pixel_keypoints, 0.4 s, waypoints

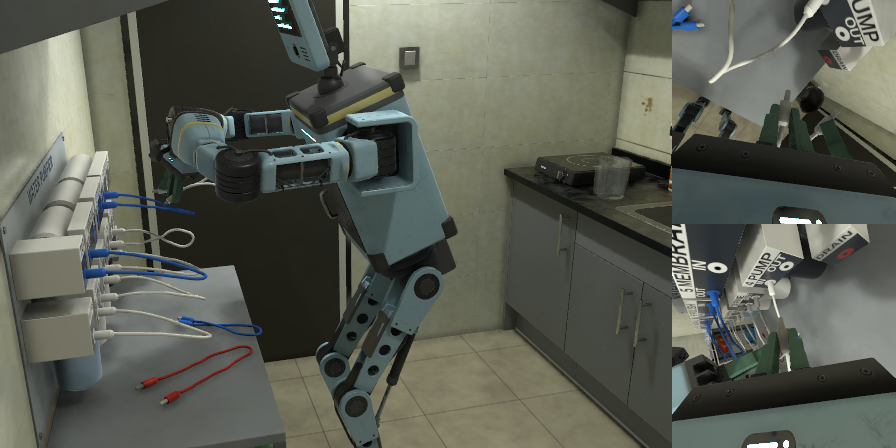R -460 -96 1837, -26 81 -52, -15 50 85, 14. L -418 -73 1775, -25 86 45, -65 -49 58, 14. Base. Camera 1532, -1 -95 -31

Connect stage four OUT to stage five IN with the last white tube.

R323432487305481488306487482 L331377485309432476308438478 B500500500
